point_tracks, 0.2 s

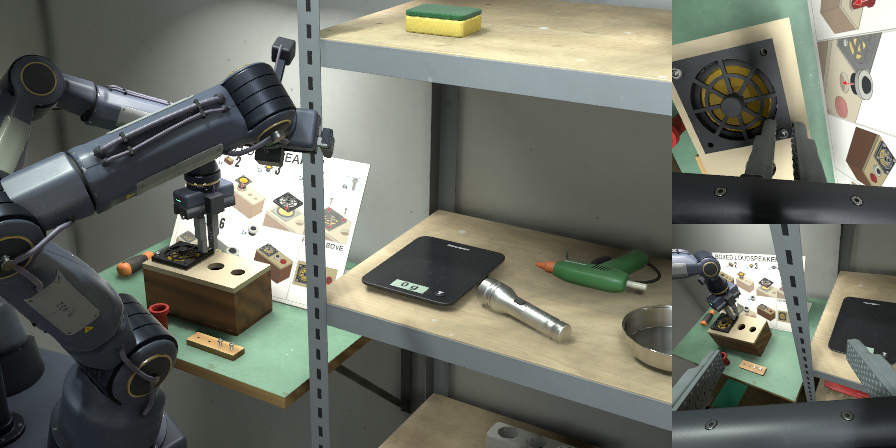R -70 -107 1275, 7 12 99, 99 12 -9, 110. L -249 39 1854, 2 92 39, 75 -27 60, 14. Base. Camera 876, -2 -92 -39
0: (269.6, 122.6, 1.156)
1: (234.8, 137.4, 1.280)
2: (330.4, 148.2, 1.269)
10: (202.4, 185.4, 1.807)
11: (214.1, 240.8, 1.864)
12: (199.7, 245.6, 1.844)
base: (0.000, 0.000, 0.000)

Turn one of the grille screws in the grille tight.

0: (269.6, 122.6, 1.156)
1: (234.8, 137.4, 1.280)
2: (330.4, 148.1, 1.269)
10: (202.6, 185.9, 1.807)
11: (211.1, 240.4, 1.868)
12: (202.9, 247.1, 1.839)
